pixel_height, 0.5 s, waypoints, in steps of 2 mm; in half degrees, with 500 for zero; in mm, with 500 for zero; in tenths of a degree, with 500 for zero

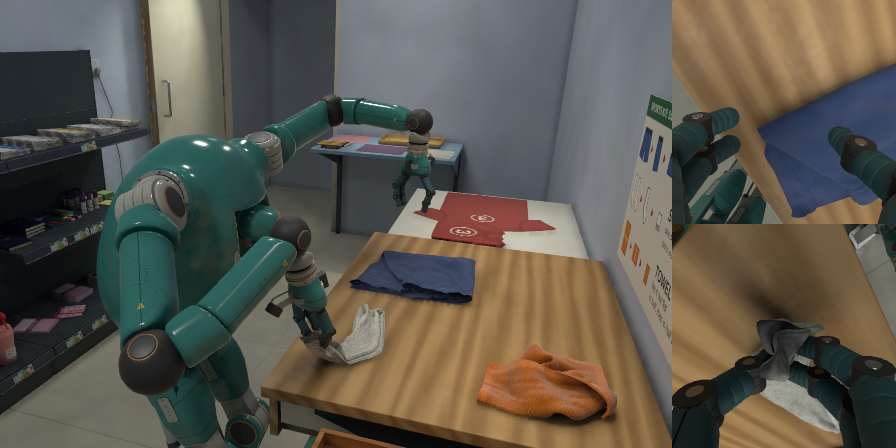R -16 555 922, 23 96 18, -61 0 79, 3, tips 0 -11 146, 12 12 147, -12 7 147. L 233 453 1496, -1 100 0, 69 1 -73, 66, tips 0 42 145, 12 -41 147, -12 -41 147. Base. Camera 1476, 1 33 94, 100 -3 0

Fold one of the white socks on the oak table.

R327330465480493525499t500501500i500498499m500500499 L412202512500498499501t500500500i500500500m500500500 B500500500
